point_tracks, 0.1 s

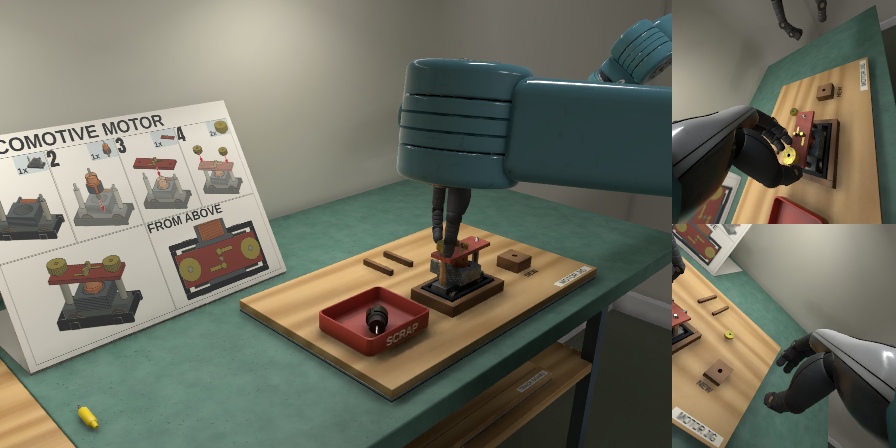R 353 -87 1074, -1 93 36, -69 -27 68, 42, tips 15 18 124, 24 76 126, 7 75 125. L 155 23 930, -1 94 35, -3 35 -94, 34, tips 15 -22 124, 24 -71 125, 6 -71 125. Base. Camera 472, 1 -93 -36
0: (563.1, 94.8, 1.031)
1: (571.1, 173.4, 1.053)
2: (536.2, 165.2, 1.095)
3: (0.015, 0.018, 0.124)
4: (0.024, 0.076, 0.126)
5: (0.007, 0.075, 0.125)
10: (452.0, 156.1, 0.888)
11: (448.1, 246.7, 0.905)
12: (443.2, 232.3, 0.955)
13: (0.015, -0.022, 0.124)
14: (0.024, -0.071, 0.125)
15: (0.006, -0.071, 0.125)
base: (0.000, 0.000, 0.000)

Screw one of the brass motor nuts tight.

0: (563.3, 94.7, 1.030)
1: (571.2, 173.3, 1.053)
2: (536.4, 165.1, 1.095)
4: (0.024, 0.075, 0.126)
5: (0.007, 0.075, 0.126)
10: (451.7, 155.9, 0.889)
11: (454.7, 246.0, 0.908)
12: (436.8, 232.4, 0.955)
